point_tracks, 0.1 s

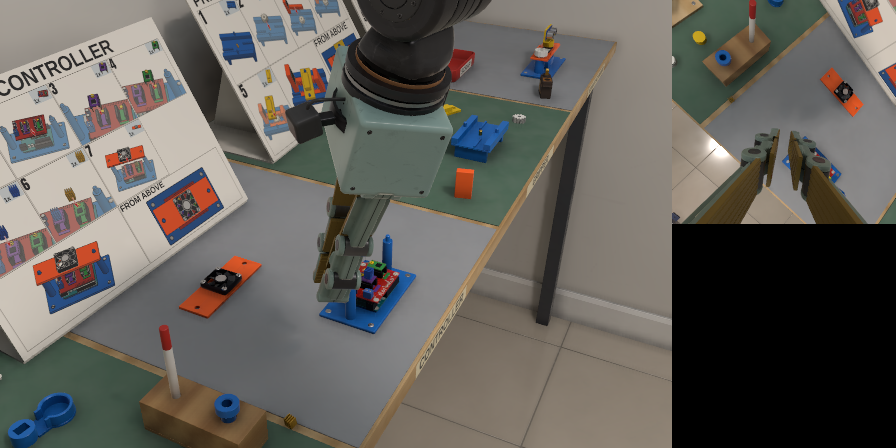R -2 54 789, -21 72 66, -16 -69 70, 16. Camera 587, -1 -84 -54
0: (359.4, 189.4, 0.710)
1: (335.8, 286.9, 0.777)
2: (330.3, 261.8, 0.802)

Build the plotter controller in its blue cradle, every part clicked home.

0: (332.0, 219.2, 0.692)
1: (321.0, 324.2, 0.751)
2: (306.1, 300.7, 0.775)
